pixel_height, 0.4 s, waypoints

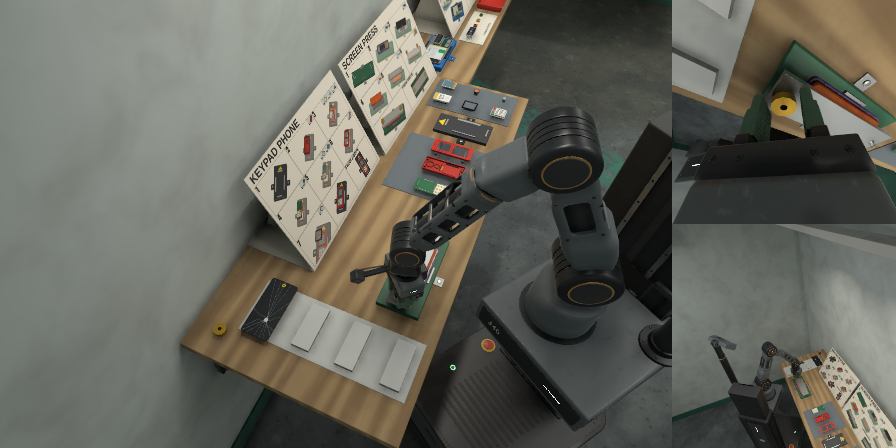R 121 979 557, 0 100 0, -30 0 95, 38. Base. Camera 1035, -2 79 61, 100 2 0

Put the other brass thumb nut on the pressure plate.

R373290084494498512510 B500500500
